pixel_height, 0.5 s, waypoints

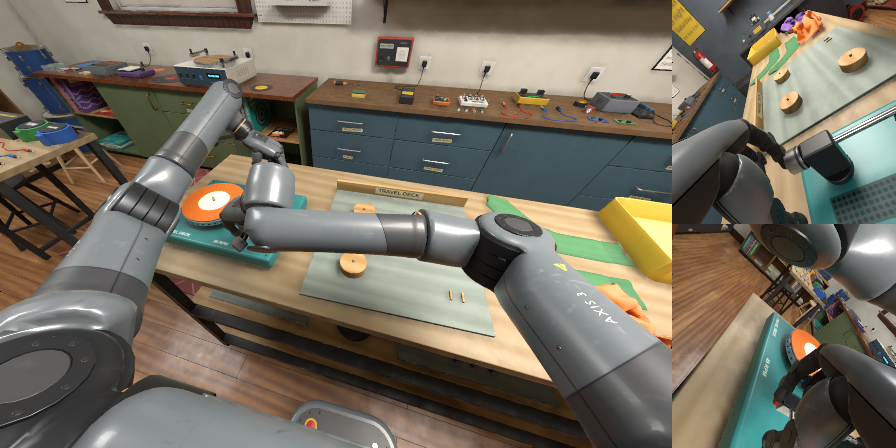R -205 401 350, -1 99 16, -88 -9 47, 18, tips 17 21 123, 25 67 124, 6 44 75, -13 40 66. L -192 398 596, 4 100 2, -100 4 5, 31, tips 17 -15 123, 27 -80 125, 6 -44 74, -13 -40 66. Base. Camera 514, 0 72 70, 100 0 0

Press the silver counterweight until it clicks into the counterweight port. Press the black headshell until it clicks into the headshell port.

R248235114500500500507t500500500i501513502m500500500r500500499 L274175117500500500498t500500500i500503500m500500500r500500499
